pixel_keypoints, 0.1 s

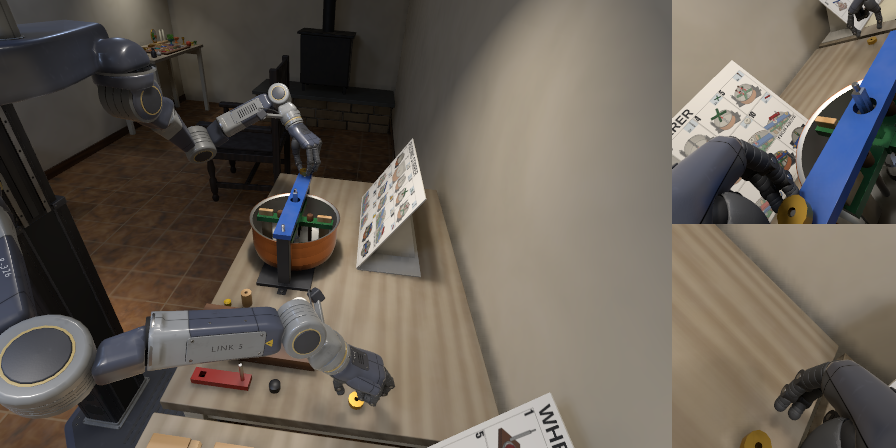R 44 319 666, -6 81 58, 100 1 10, 52, tips 15 13 124, 24 80 126, 6 81 125, -10 40 66, -21 39 59. L -96 -173 1089, 0 89 45, -77 -29 57, 23, tips 16 -26 124, 25 -66 126, 6 -63 125, -10 -43 56, -22 -42 51. Base. Camera 696, 7 -82 -57

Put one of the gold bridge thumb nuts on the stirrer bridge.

R528688499502745499542743500t500500500i500500500r500500500l500500500 L466360500466416497472418503t501491498i498510498m500503499r500501500l500500500 B500500500
